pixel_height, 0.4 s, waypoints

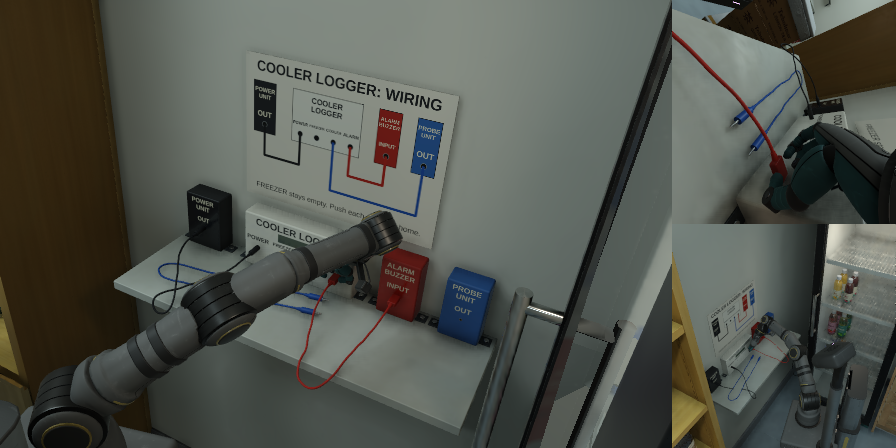R 45 698 969, 18 90 40, -93 2 37, 14, tips 15 21 90, 15 57 91, 5 37 62. Base. Camera 746, 4 51 86, 100 -7 0

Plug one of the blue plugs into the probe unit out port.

R329272071501527500499t500499500i499500501m500500500 B500500500
